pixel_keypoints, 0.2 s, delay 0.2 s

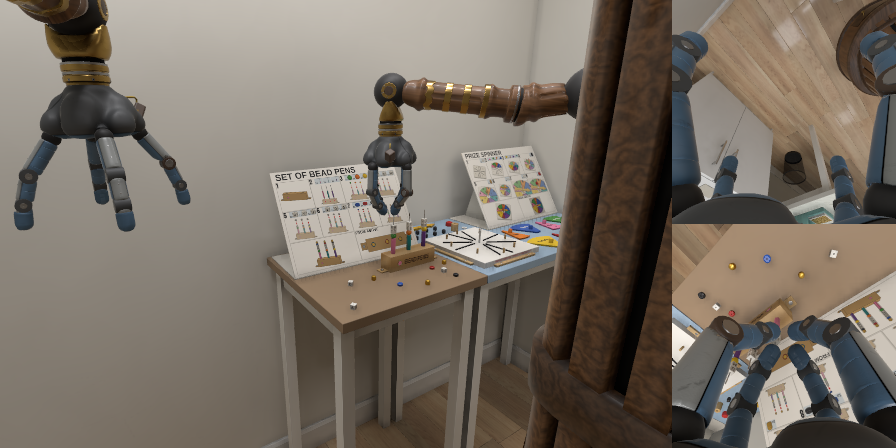R 136 -43 982, 2 96 28, -60 -21 77, 20, tips 0 -20 179, 20 0 179, 0 20 179, -20 0 179. L -355 -28 604, 3 96 28, 79 -19 59, 195, tips 0 110 179, 110 0 179, 0 -110 179, -110 0 179. Base. Camera 1225, -2 -96 -28

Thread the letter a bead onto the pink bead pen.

R538441434546517434531510438t500500500m500500500r500500500 L261356500 B500500500
